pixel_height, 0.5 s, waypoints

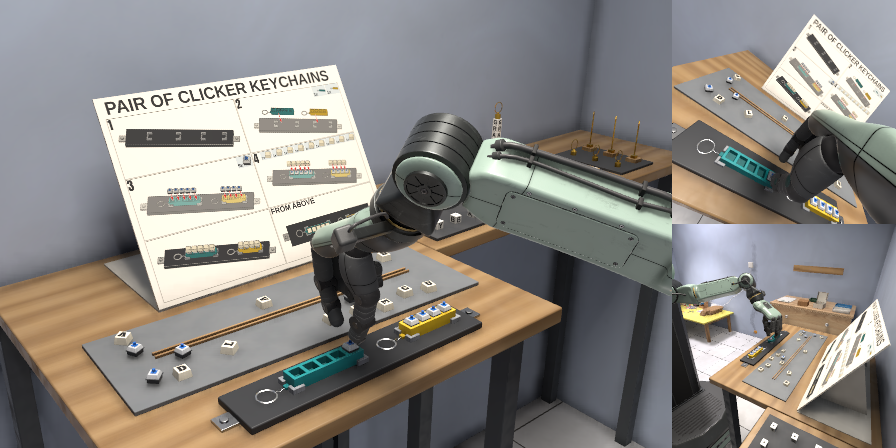R 11 427 751, 0 100 5, -54 -4 84, 8, tips 19 36 148, 21 77 150, 8 50 86, -13 48 78. Base. Camera 486, 0 38 93, 100 0 0

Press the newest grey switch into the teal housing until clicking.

R340319052500501500501t500500500i501499500m500501503r500500501 B500500500
